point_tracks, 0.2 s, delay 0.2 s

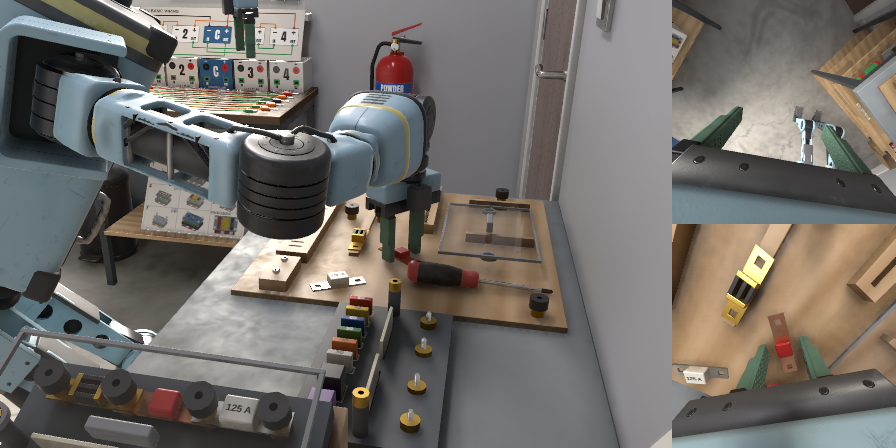R 103 39 1013, 0 92 38, 81 -23 54, 44. L -209 -403 1490, 0 92 39, 32 37 -87, 110. Base. Camera 1255, 0 -92 -39
0: (403.3, 175.1, 0.968)
1: (384.9, 253.2, 0.996)
2: (415.6, 243.2, 1.030)
10: (241.3, -7.4, 1.443)
11: (250.1, 51.7, 1.433)
12: (238.9, 44.2, 1.547)
base: (0.000, 0.000, 0.000)

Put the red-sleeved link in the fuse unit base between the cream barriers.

0: (403.2, 175.8, 0.968)
1: (391.8, 251.6, 1.004)
2: (408.9, 246.0, 1.023)
10: (241.3, -7.3, 1.443)
11: (250.1, 51.8, 1.433)
12: (238.9, 44.3, 1.547)
